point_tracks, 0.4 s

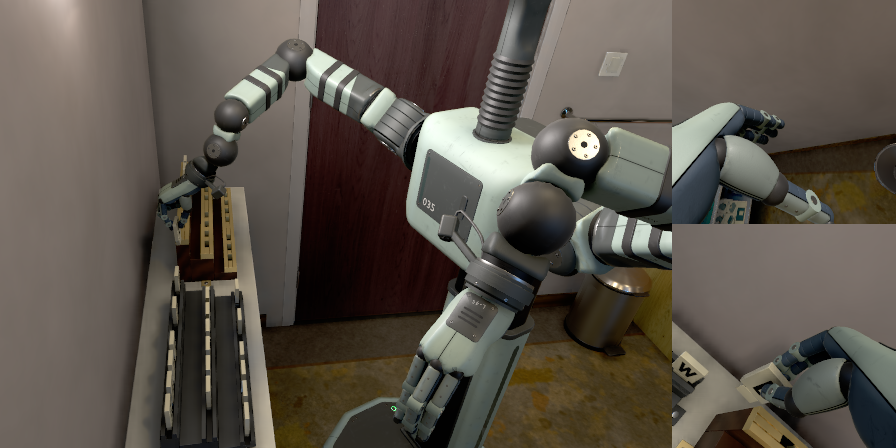R -350 -1 1150, -11 83 54, -98 0 -20, 3, tips 13 31 104, 20 47 105, 6 46 105, -8 34 48. L 99 170 541, -10 83 55, 66 -36 66, 81, tips 13 10 103, 18 -89 104, 3 -89 105, -11 -90 102. Base. Camera 862, 10 -83 -55
0: (171.9, 174.4, 1.084)
1: (180.6, 222.8, 1.152)
2: (169.5, 222.7, 1.147)
3: (0.013, 0.031, 0.104)
4: (0.020, 0.047, 0.105)
5: (0.006, 0.046, 0.105)
6: (-0.008, 0.034, 0.048)
10: (458.1, 300.7, 0.475)
11: (456.6, 361.8, 0.574)
12: (403.2, 417.0, 0.508)
13: (0.013, 0.010, 0.103)
14: (0.018, -0.089, 0.104)
15: (0.003, -0.089, 0.105)
16: (-0.011, -0.090, 0.102)
base: (0.000, 0.000, 0.000)

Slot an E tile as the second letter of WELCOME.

0: (174.8, 153.1, 1.165)
1: (182.0, 199.6, 1.231)
2: (173.1, 199.5, 1.228)
3: (0.014, 0.041, 0.101)
4: (0.019, 0.042, 0.103)
5: (0.005, 0.041, 0.103)
6: (-0.008, 0.035, 0.047)
10: (457.7, 300.4, 0.475)
11: (456.3, 361.5, 0.574)
12: (402.9, 416.8, 0.508)
